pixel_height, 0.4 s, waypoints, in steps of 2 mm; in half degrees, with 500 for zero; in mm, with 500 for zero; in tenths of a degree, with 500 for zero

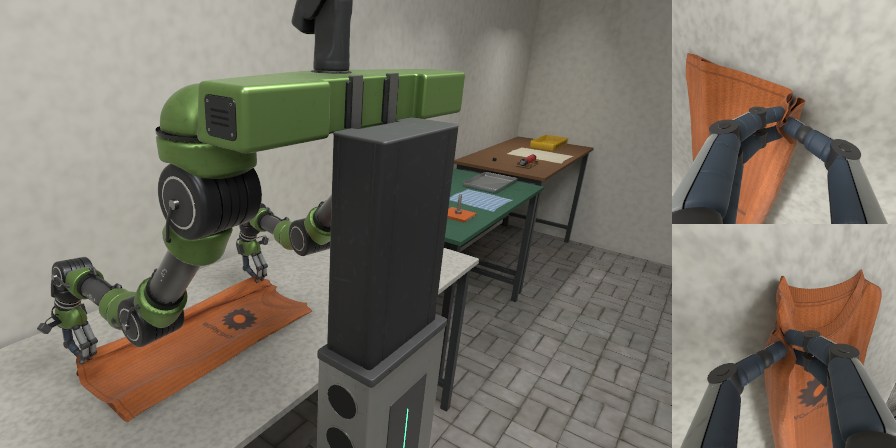R -248 803 1522, 27 94 -21, 74 -34 -58, 0, tips 0 -5 140, 12 9 145, -12 9 144. L -627 803 1055, 26 94 -21, -85 33 41, 0, tips 0 7 141, 12 -7 143, -12 -6 143. Base. Camera 1670, 1 36 93, 100 -3 0

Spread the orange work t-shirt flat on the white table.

R252282420501501501500t500520487i500478489m500480490 L081362420500501500500t500477485i500518492m500517492 B500500500
